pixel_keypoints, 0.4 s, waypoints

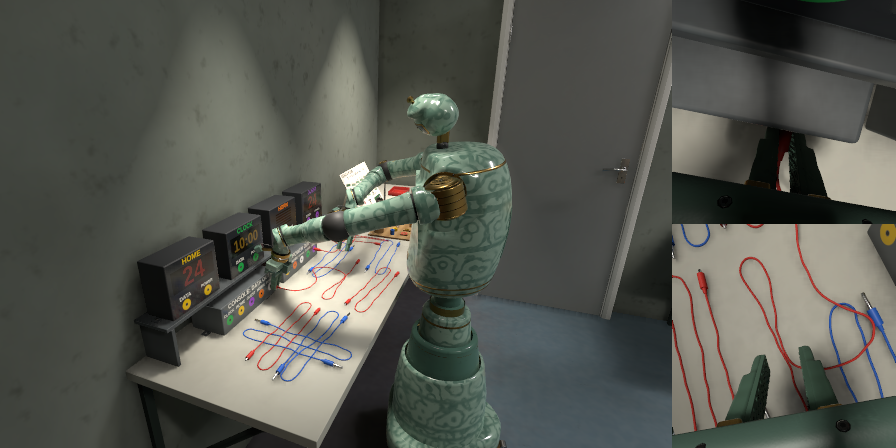R 29 94 1555, -23 97 -2, -82 -18 54, 29. L -227 228 1445, -21 88 43, 40 -32 86, 11. Base. Camera 753, -2 -94 -34

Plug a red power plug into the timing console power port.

R513490501511535501501531501 L441548502438585499435589506 B500500500
